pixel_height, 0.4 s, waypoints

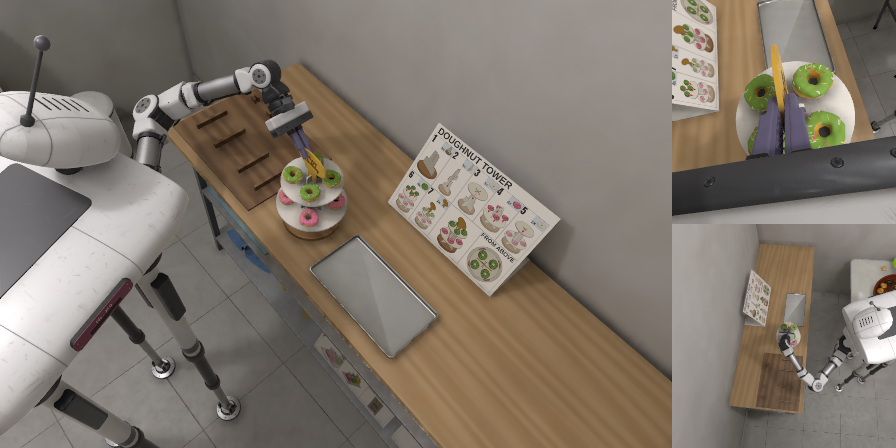R -22 972 852, 49 64 -59, -77 0 -64, 4. Base. Camera 1247, 5 84 54, 100 -6 0

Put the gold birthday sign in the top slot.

R306153272501500501518 B499500500
